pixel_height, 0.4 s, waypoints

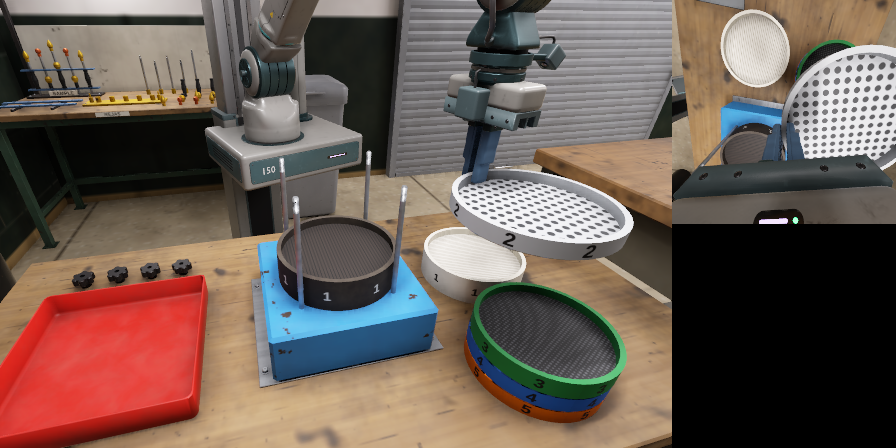R 194 185 471, -1 100 1, 49 1 -87, 7. Base. Camera 461, 0 50 87, 100 -1 0

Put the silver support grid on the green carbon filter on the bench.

R492252155499485499493 B500500500
